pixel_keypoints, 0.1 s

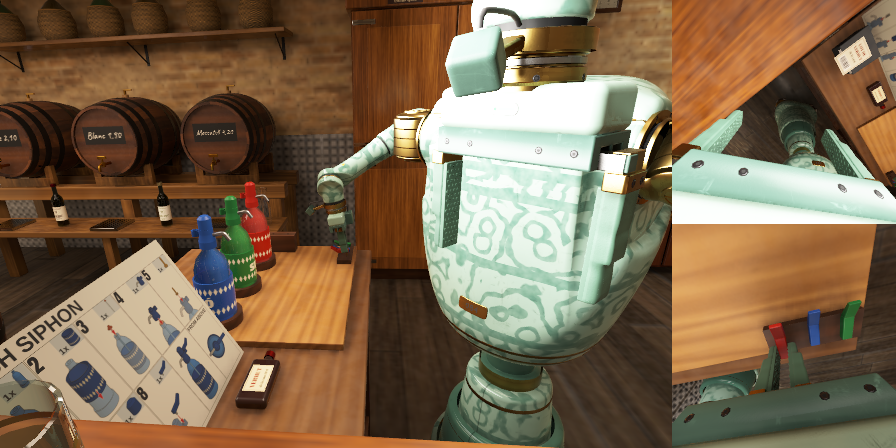R 27 73 1215, 21 93 30, 10 -33 94, 13. L 132 22 295, 3 95 32, -56 -25 79, 110. Base. Camera 531, -4 -94 -33

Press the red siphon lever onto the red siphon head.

R498459487506515492506512483 L690294499 B500500500
